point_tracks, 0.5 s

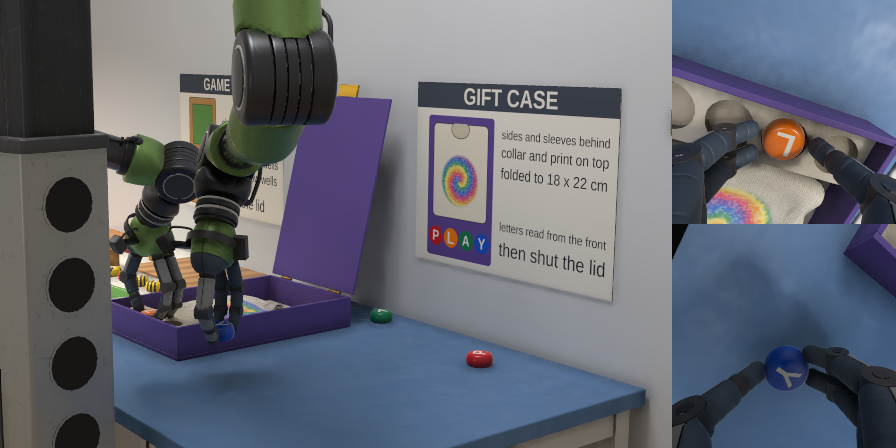R -160 140 1455, 2 95 30, 25 -30 92, 31, tips 0 -24 145, 12 24 147, -12 24 146. L -297 133 1712, -1 99 16, -79 -10 60, 42, tips 0 30 145, 12 -30 147, -12 -29 147. Base. Camera 454, 0 -99 -16
0: (213.3, 242.4, 1.419)
1: (211.1, 332.9, 1.432)
2: (224.2, 318.5, 1.479)
3: (0.000, -0.024, 0.145)
4: (0.012, 0.024, 0.147)
5: (-0.012, 0.024, 0.146)
10: (148.5, 232.5, 1.693)
11: (137.1, 303.1, 1.731)
12: (163.7, 308.9, 1.694)
13: (0.000, 0.030, 0.145)
14: (0.012, -0.030, 0.147)
15: (-0.012, -0.029, 0.147)
base: (0.000, 0.000, 0.000)

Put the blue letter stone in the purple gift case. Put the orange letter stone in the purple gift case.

0: (213.2, 241.2, 1.421)
1: (212.9, 329.4, 1.441)
2: (222.0, 319.2, 1.474)
3: (0.000, -0.012, 0.142)
4: (0.012, 0.012, 0.143)
5: (-0.012, 0.013, 0.143)
10: (148.6, 223.0, 1.691)
11: (137.1, 293.9, 1.729)
12: (163.9, 299.6, 1.691)
15: (-0.012, -0.030, 0.147)
